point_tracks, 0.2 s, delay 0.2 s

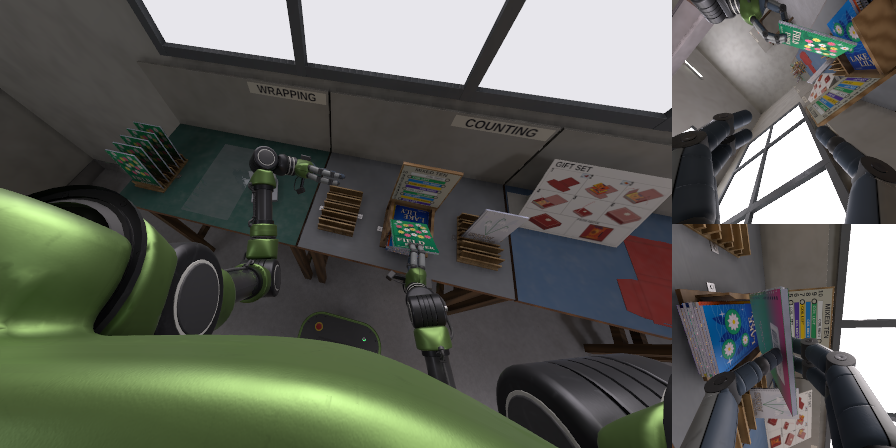R 252 80 727, 17 -76 62, 1 -63 -77, 0, tips 0 -9 143, 12 8 147, -12 8 146. L 7 -149 721, 96 27 -11, 19 -29 94, 70, tips 0 44 145, 12 -43 146, -12 -43 146. Base. Camera 1693, 0 -47 -88
0: (414.3, 282.0, 0.652)
1: (411.7, 249.5, 0.735)
2: (413.4, 246.1, 0.719)
3: (0.000, -0.009, 0.143)
4: (0.012, 0.008, 0.147)
5: (-0.012, 0.008, 0.146)
10: (302.1, 167.7, 0.735)
11: (339.6, 175.4, 0.763)
12: (334.4, 178.1, 0.679)
13: (0.000, 0.044, 0.145)
14: (0.012, -0.043, 0.146)
15: (-0.012, -0.043, 0.146)
base: (0.000, 0.000, 0.000)

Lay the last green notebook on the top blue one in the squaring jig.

0: (413.3, 283.9, 0.656)
1: (413.3, 252.1, 0.739)
2: (415.3, 248.7, 0.723)
3: (0.000, 0.015, 0.130)
4: (0.012, -0.018, 0.132)
5: (-0.012, -0.017, 0.131)
10: (302.0, 167.7, 0.734)
11: (339.5, 175.4, 0.762)
12: (334.2, 178.2, 0.678)
14: (0.012, -0.043, 0.147)
15: (-0.012, -0.043, 0.147)
